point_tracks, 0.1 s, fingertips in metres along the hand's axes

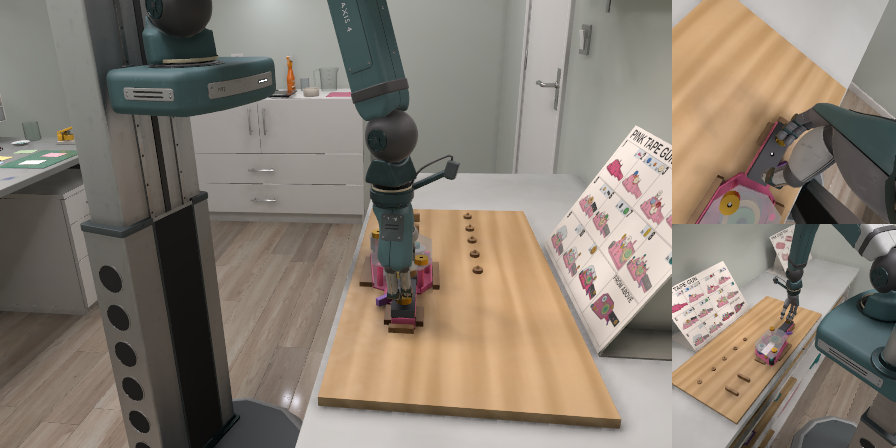R 115 81 897, 23 54 81, -23 84 -50, 49, tips 15 13 125, 23 77 125, 7 77 125. Base. Camera 493, -3 -93 -36
0: (395.4, 234.2, 0.800)
1: (409.1, 254.3, 0.914)
2: (402.2, 291.8, 0.880)
3 thumb: (0.015, 0.013, 0.125)
4 index: (0.023, 0.077, 0.125)
5 middle: (0.007, 0.077, 0.125)
base: (0.000, 0.000, 0.000)

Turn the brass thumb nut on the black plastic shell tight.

0: (392.7, 240.3, 0.811)
1: (414.7, 256.4, 0.924)
2: (400.9, 301.3, 0.886)
4 index: (0.026, 0.096, 0.125)
5 middle: (0.007, 0.090, 0.128)
